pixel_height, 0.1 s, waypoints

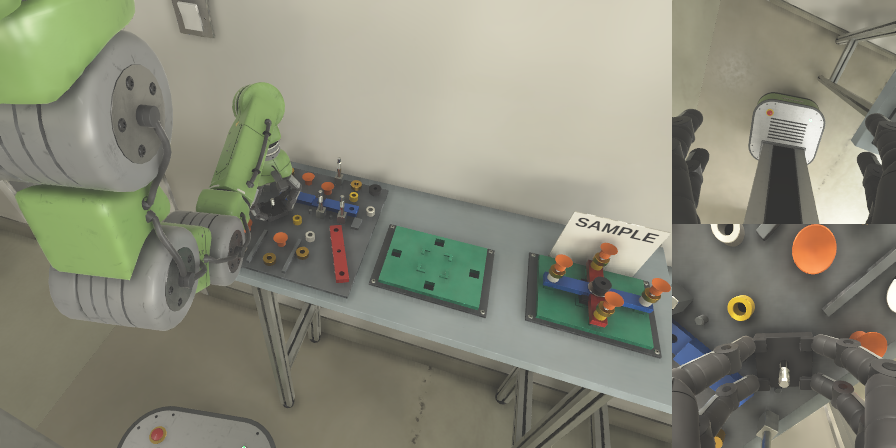R -137 681 676, 0 100 0, -87 0 -49, 44, tips 18 -30 146, 18 30 146, -18 30 146, -18 -30 146. L -432 552 646, 0 100 0, 100 0 2, 126, tips 18 74 147, 18 -74 147, -18 -74 147, -18 74 147. Base. Camera 721, 0 74 67, 100 0 0

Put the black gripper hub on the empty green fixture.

R271194070500500500485t500523492i500468488m500468488r500532488 L113169167500501500500 B501500500
